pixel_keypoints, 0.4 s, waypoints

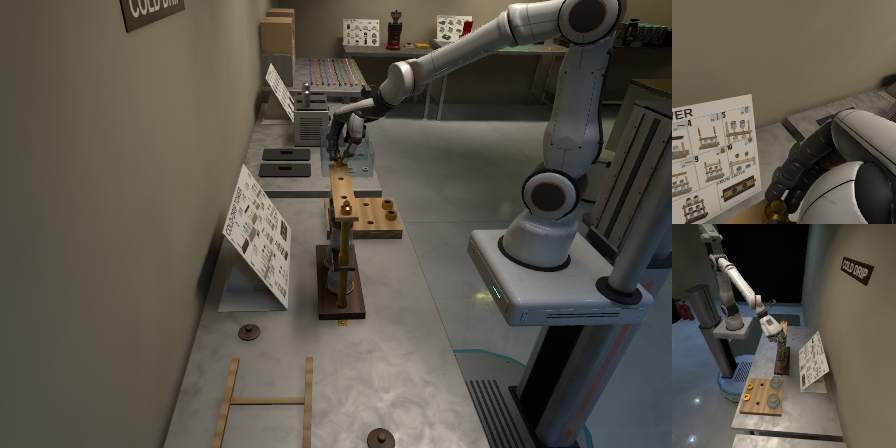R 11 -196 1233, -27 90 35, -62 -44 65, 15, tips 21 47 177, 34 82 177, 8 84 178, -14 61 80, -31 59 72. Base. Camera 840, 3 -85 -53

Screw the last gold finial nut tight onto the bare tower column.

R514339501507404498498396503t500497500i500503500m500504500r499500500l501499501 B500500500
